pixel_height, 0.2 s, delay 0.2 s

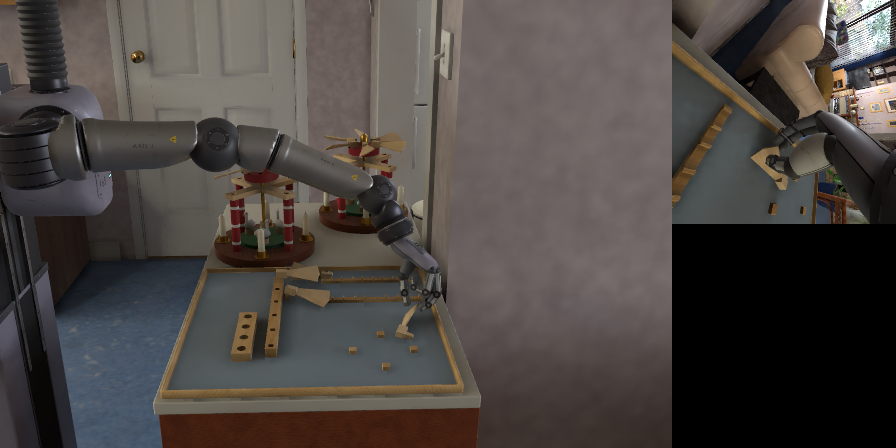R 138 558 1087, -16 96 -22, 93 7 -35, 15, tips 13 26 104, 20 53 105, 5 53 106, -8 34 55. Base. Camera 598, 0 35 94, 100 1 0

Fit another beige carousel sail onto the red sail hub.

R414303036501500500492t500505500i500495500m500495500r500500500 B500500500
